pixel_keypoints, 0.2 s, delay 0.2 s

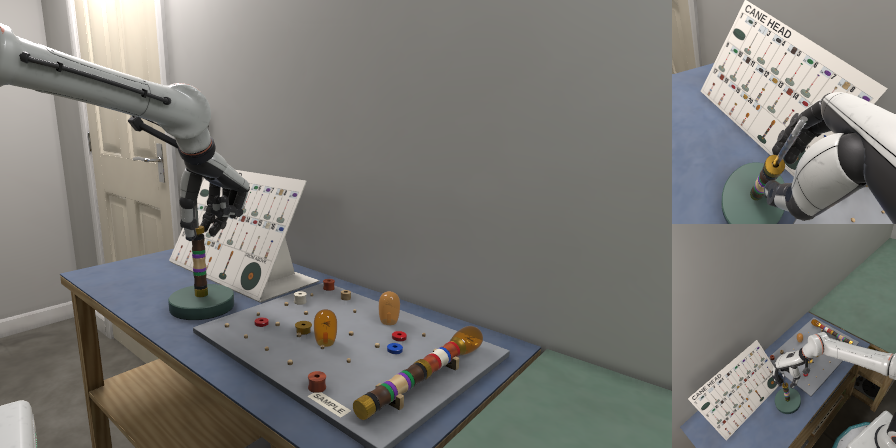R -287 9 999, -25 91 32, 40 -20 89, 37, tips 21 37 176, 34 95 178, 9 95 177, -14 57 92, -30 56 83. Base. Camera 429, 0 -97 -24

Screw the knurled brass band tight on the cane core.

R375422521361508499365498509t500498501i500502500m500502500r500500501l500500502 B500500500
